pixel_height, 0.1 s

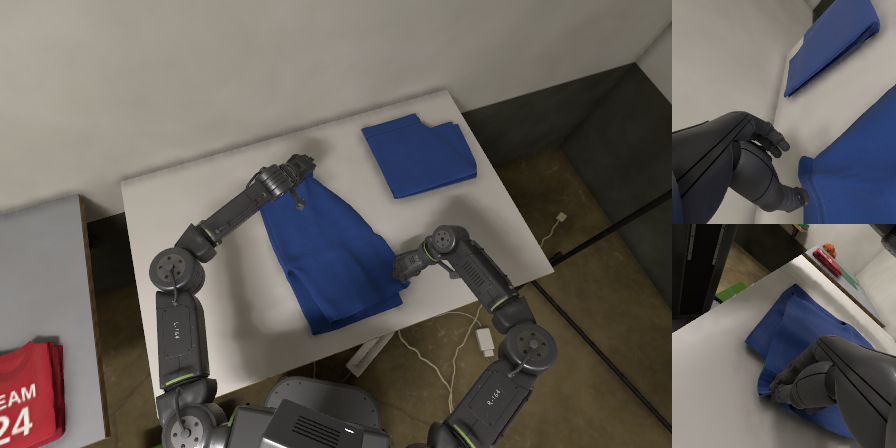R 199 1066 298, 2 100 -7, -96 0 -27, 0, tips 11 37 105, 18 42 105, 3 43 105, -11 38 102, -24 40 92. L -85 983 572, -8 97 24, -61 14 -78, 44, tips 12 -11 105, 17 -68 105, 4 -68 105, -10 -68 102, -23 -69 92. Base. Camera 1080, 1 92 40, 100 -1 0

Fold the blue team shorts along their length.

R404278015500500500500t510544468i497475486m501487493r500501500l500501500 L302176097t500500500i500500500m500500500r500500500l500500500 B500500500
